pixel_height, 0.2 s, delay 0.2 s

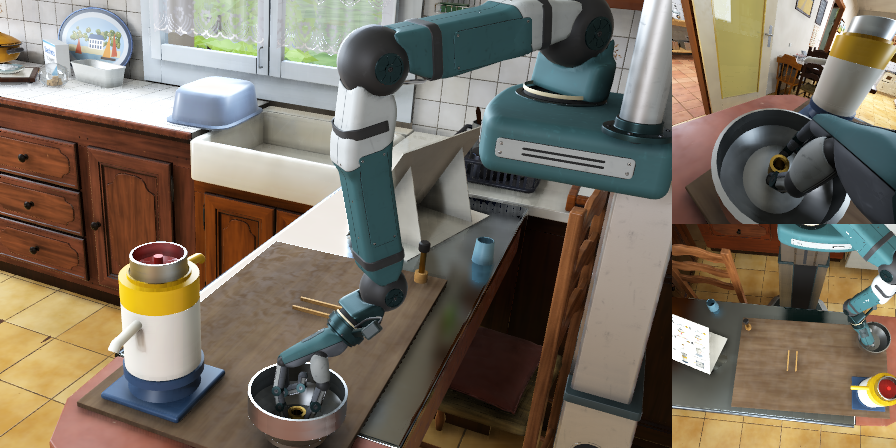R -22 701 892, -6 88 -46, -99 0 13, 11, tips 15 28 124, 15 63 125, 7 45 63. Camera 750, 2 39 92, 100 -6 0

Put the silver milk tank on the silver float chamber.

R289376111500502500489t502518495i503484494m500500500
